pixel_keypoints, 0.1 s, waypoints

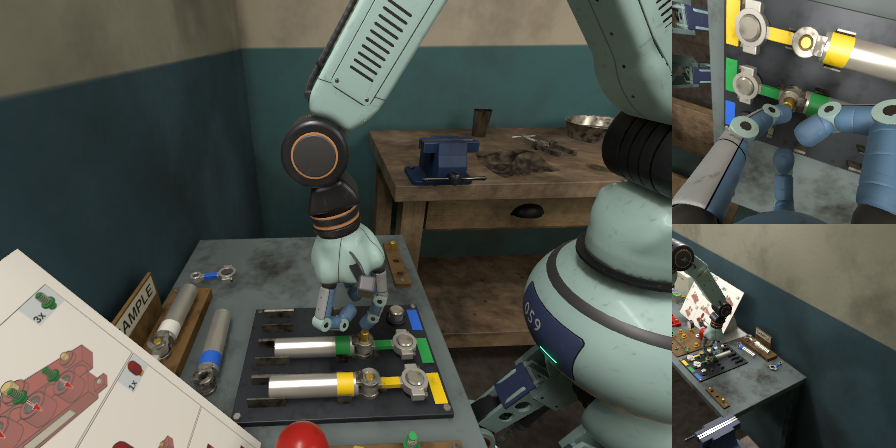R 40 136 496, 25 88 40, -93 10 35, 9, tips 0 0 146, 17 10 108, -16 9 108. Base. Camera 432, -1 -88 -48

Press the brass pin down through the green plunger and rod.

R499550526535653515519654514t500500500i500500501m500500500 B500500500
